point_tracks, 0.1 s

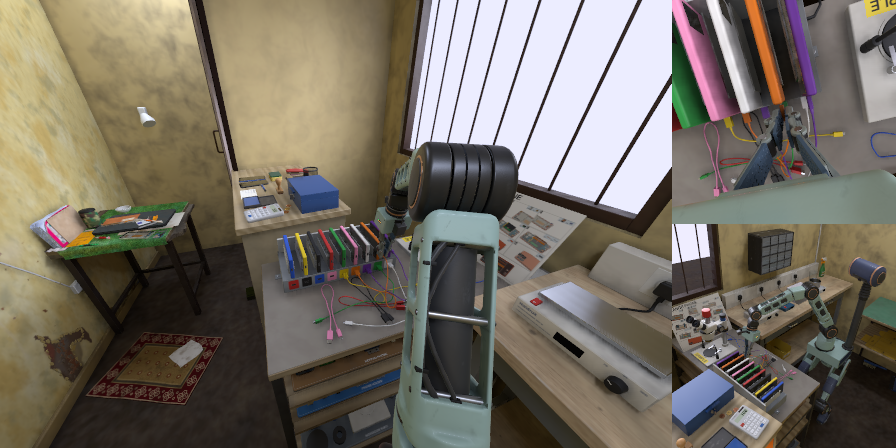R 164 97 785, -7 74 67, 95 -16 28, 6. Base. Camera 1391, 0 -88 -48
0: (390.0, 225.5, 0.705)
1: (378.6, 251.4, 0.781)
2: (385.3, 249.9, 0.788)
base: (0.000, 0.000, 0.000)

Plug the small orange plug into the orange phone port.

0: (388.8, 224.6, 0.710)
1: (378.4, 250.1, 0.788)
2: (383.4, 249.0, 0.793)
